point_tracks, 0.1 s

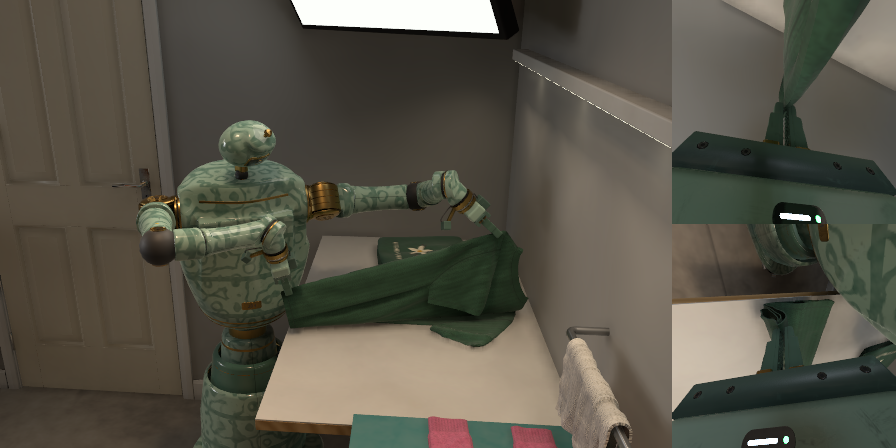R -136 184 1788, 19 79 58, -18 -55 81, 5. L 453 23 1795, 73 62 27, -10 -30 95, 5. Base. Camera 1708, -1 -94 -33
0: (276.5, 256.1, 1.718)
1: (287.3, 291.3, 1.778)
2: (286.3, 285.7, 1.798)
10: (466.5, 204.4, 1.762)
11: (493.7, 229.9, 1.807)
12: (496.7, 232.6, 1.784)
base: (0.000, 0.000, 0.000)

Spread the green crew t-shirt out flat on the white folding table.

0: (276.2, 255.2, 1.719)
1: (287.2, 289.4, 1.782)
2: (286.2, 284.8, 1.798)
10: (465.6, 201.4, 1.766)
11: (492.6, 226.5, 1.813)
12: (495.9, 229.4, 1.787)
